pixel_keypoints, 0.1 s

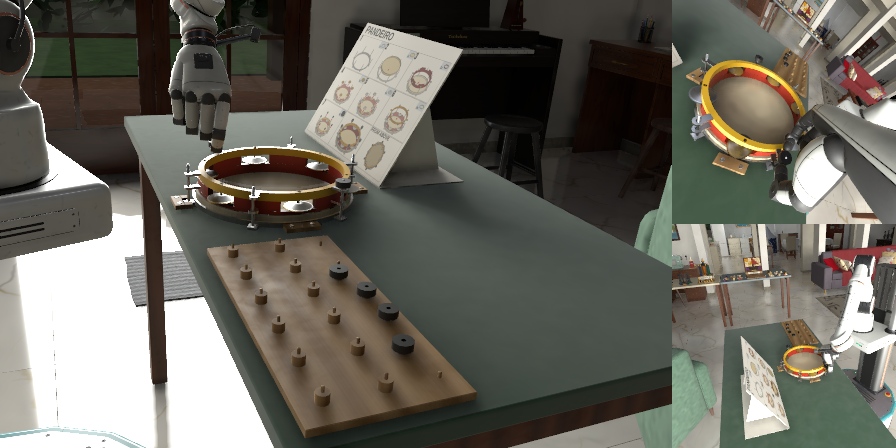R -235 -142 1283, -8 92 38, 24 39 -89, 15, tips 24 41 155, 25 91 156, 9 64 89, -15 60 80, -31 59 72. Base. Camera 426, 6 -92 -38

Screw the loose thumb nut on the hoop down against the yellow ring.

R377294499374385495382391503t500501500i500500500m500499506r501500504l499500503 B500500500
